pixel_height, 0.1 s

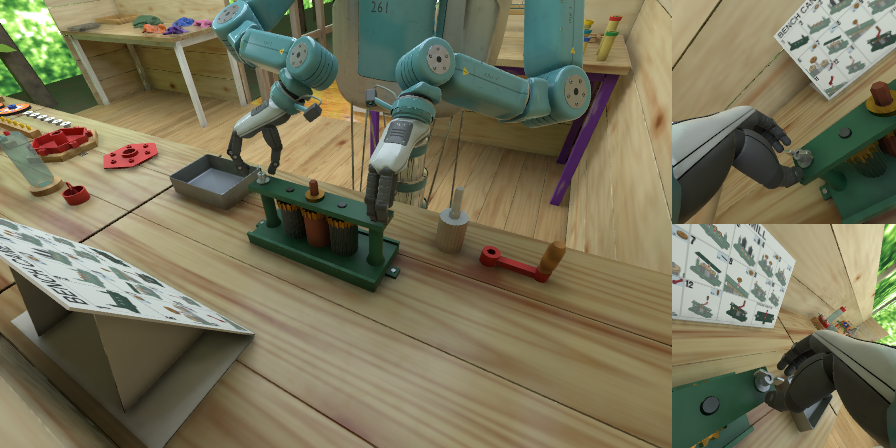R -179 329 578, -14 99 -1, -99 -14 -7, 36, tips 15 21 125, 21 72 125, 4 72 125. L 56 328 425, -6 99 -13, 42 14 90, 36, tips 15 -21 125, 21 -72 125, 4 -72 125. Base. Camera 484, -4 64 76, 100 7 0

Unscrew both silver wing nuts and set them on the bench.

R258167155500503500495t500505500i500495500m500495500 L383207156500503500494t500494499i500504500m500505500 B500500500
